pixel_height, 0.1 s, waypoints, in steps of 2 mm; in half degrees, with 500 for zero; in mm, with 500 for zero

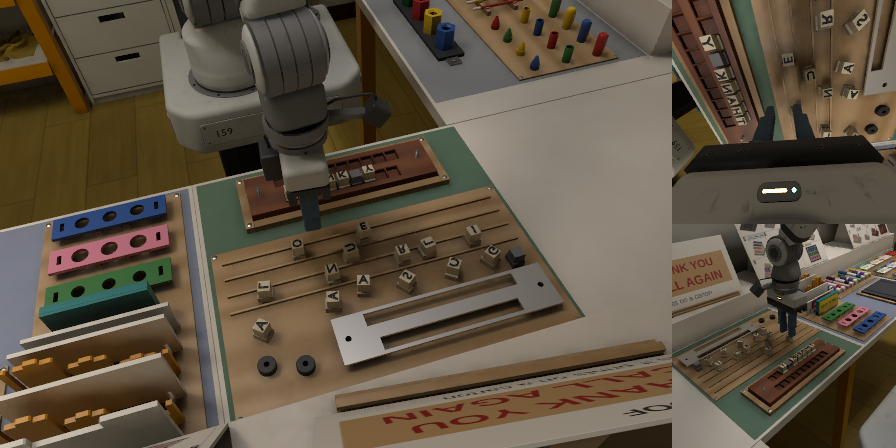R -63 487 446, 0 100 1, 18 0 -98, 26. Camera 1349, -5 75 66, 100 6 0

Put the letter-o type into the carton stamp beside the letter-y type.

R296228426499502501500
